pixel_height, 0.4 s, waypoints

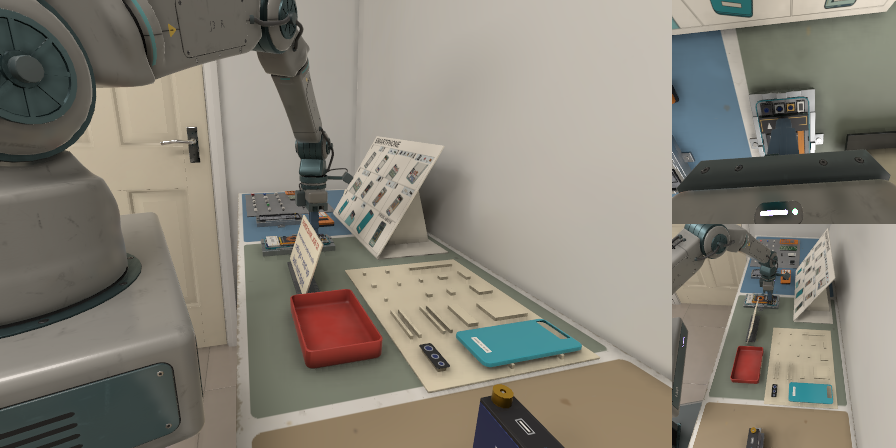R -54 289 872, 0 100 0, 25 0 -97, 0. Base. Camera 323, 0 29 96, 100 -1 0

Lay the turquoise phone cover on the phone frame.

R326226066499500500540 B500500500
